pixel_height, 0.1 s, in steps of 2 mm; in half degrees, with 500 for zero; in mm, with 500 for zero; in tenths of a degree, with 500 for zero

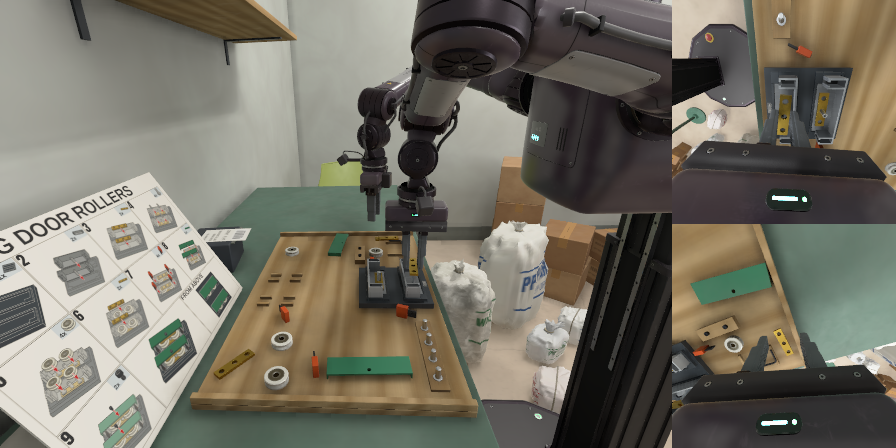R 92 319 889, 0 100 0, 32 0 95, 45. L 141 323 609, 0 100 0, -99 0 15, 15. Base. Camera 1221, -1 36 93, 100 4 0

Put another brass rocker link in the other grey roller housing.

R373212451 L414262446500491500485 B500500500
